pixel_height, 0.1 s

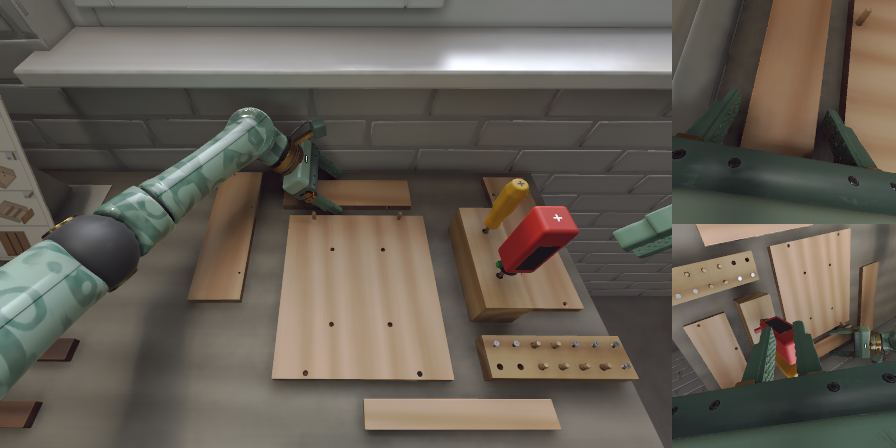R 299 258 161, -50 87 0, -87 -50 -2, 20. L -2 500 438, 67 74 5, -1 7 -100, 88. Base. Head 0 55. Camera 523, 0 82 57, 100 0 0

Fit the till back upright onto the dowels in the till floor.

R640240264 L334190020500500500500 B500500500 E500500
